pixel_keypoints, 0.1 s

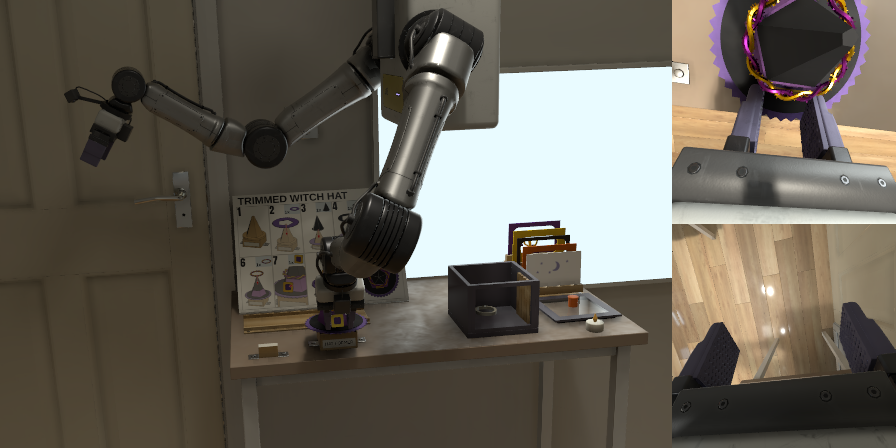R -532 -152 1673, -47 87 14, -12 -22 97, 94. L 6 198 1579, -2 81 59, 99 -5 11, 36. Base. Camera 628, -3 -97 -23

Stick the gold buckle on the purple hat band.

L503576500515641500489643500
